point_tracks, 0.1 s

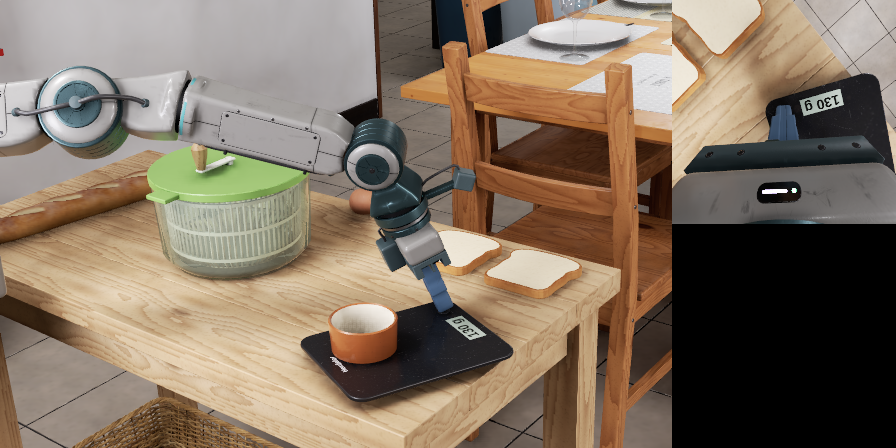R 136 97 1441, 39 81 43, 24 37 -90, 0. Camera 689, -6 -92 -39
0: (406.6, 223.3, 1.389)
1: (438.3, 295.4, 1.450)
2: (443.3, 302.1, 1.432)

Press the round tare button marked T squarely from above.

0: (406.9, 207.9, 1.381)
1: (438.8, 281.2, 1.442)
2: (443.8, 287.7, 1.424)
